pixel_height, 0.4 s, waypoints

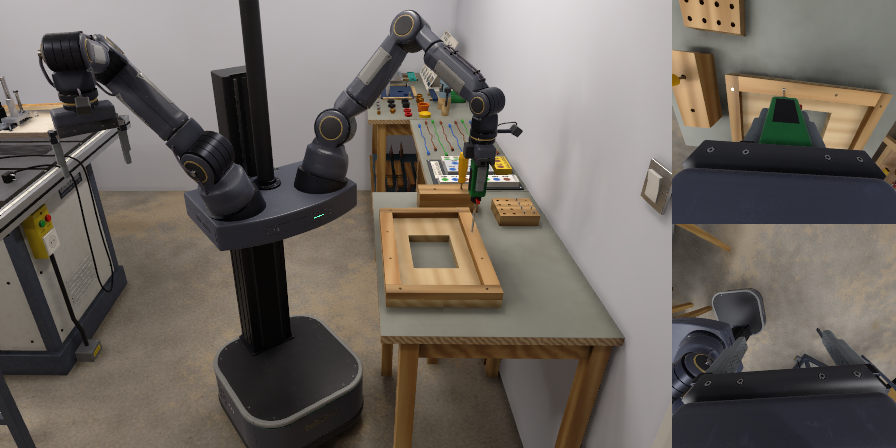R -500 409 990, 0 100 0, -83 0 -56, 110. L 375 609 1290, 1 100 1, -1 1 -100, 42. Base. Camera 810, -1 49 87, 100 2 0

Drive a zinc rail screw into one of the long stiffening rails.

R096163401500500500500 L476186188500501501490 B500500500
